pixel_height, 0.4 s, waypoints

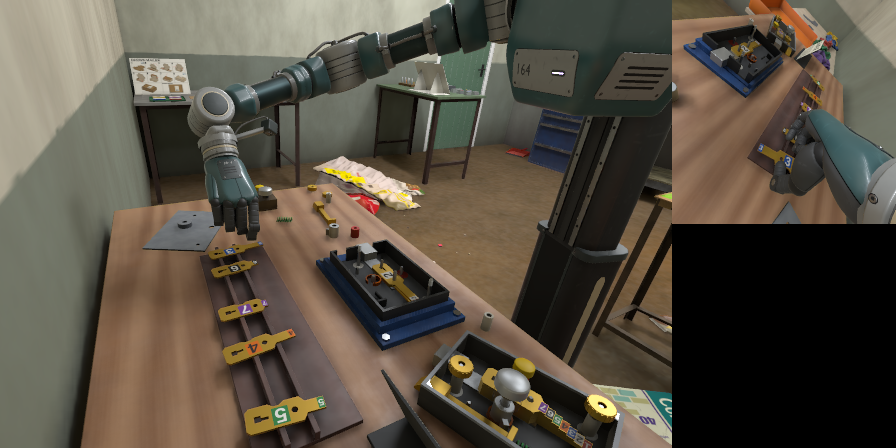R -151 315 572, 0 100 0, 50 0 -87, 21, tips 16 22 107, 17 73 107, 7 43 74, -10 40 66, -21 39 59. Base. Camera 361, 2 45 89, 100 -4 0

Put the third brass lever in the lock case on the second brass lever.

R232241037500498500501t500500500i500500500m500500500r500501499l501500500 B500500500
